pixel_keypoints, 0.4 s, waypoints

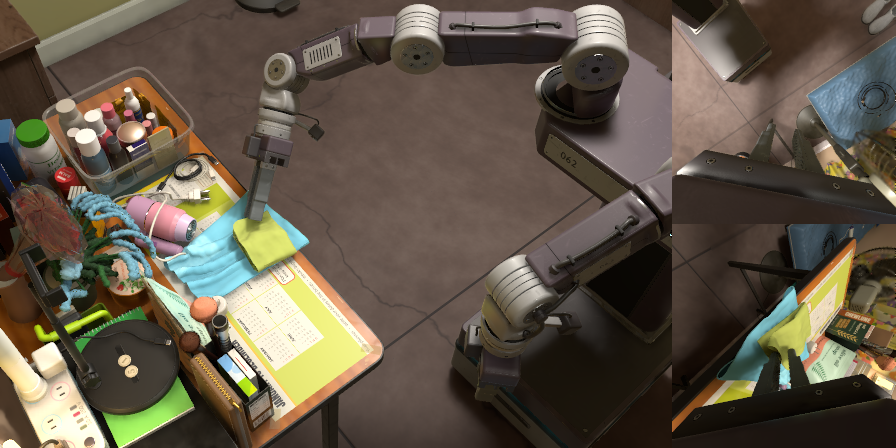R -152 -21 1408, -24 97 7, 40 17 -90, 16. L 218 229 1112, 0 57 82, -16 81 -57, 30. Camera 1905, 0 -57 -82

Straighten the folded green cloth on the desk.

R434376501415467504421472497 L662678500
